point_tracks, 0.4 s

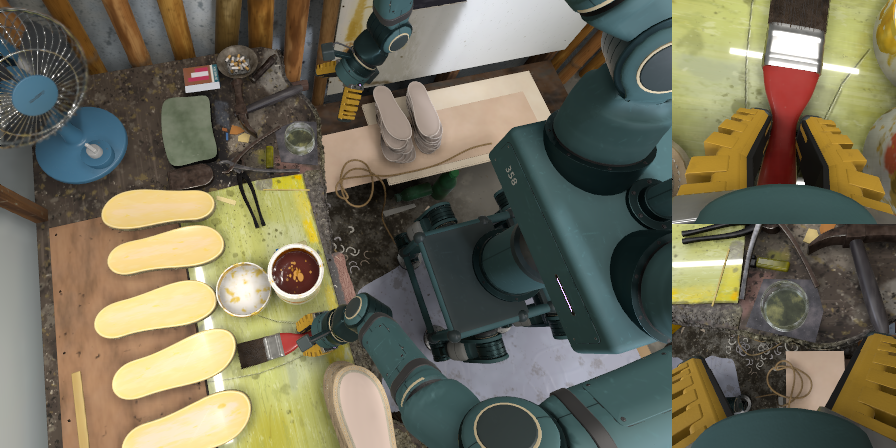R -11 -285 867, -58 46 67, -40 -88 26, 87. L -62 244 829, -61 39 69, -27 -92 28, 21. Camera 885, 7 -31 -95
0: (363.5, 56.6, 0.786)
1: (339.5, 115.7, 0.853)
2: (320.9, 78.0, 0.881)
10: (341.0, 324.4, 0.747)
11: (303.9, 326.7, 0.835)
12: (308.6, 345.6, 0.824)

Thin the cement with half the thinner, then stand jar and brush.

0: (363.5, 56.7, 0.786)
1: (339.5, 115.8, 0.853)
2: (320.8, 78.1, 0.881)
10: (342.7, 322.6, 0.701)
11: (303.8, 327.1, 0.788)
12: (307.9, 343.5, 0.778)
